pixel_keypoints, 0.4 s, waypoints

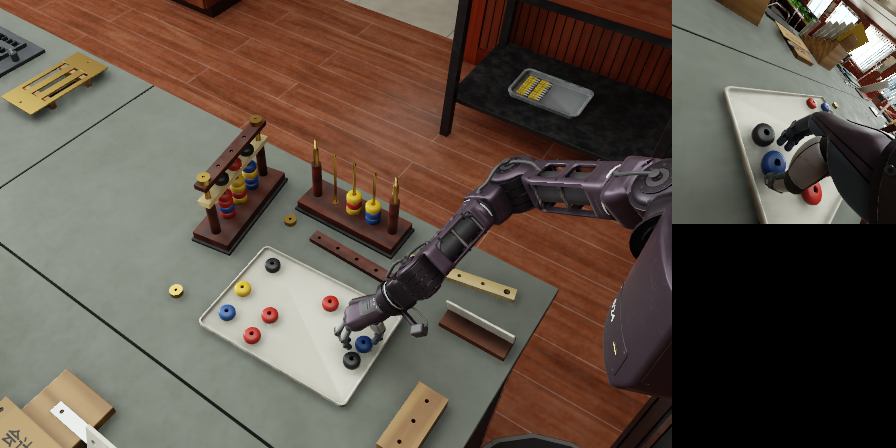R 48 221 1183, 1 66 75, -100 5 -2, 38, tips 12 14 105, 20 64 106, 5 65 105, -8 34 56, -18 33 50. Base. Camera 1061, -1 -66 -75

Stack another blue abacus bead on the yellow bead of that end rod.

R528623505542674505509677505t500500500i500500500m500500500r500501499l500500500 B500500500
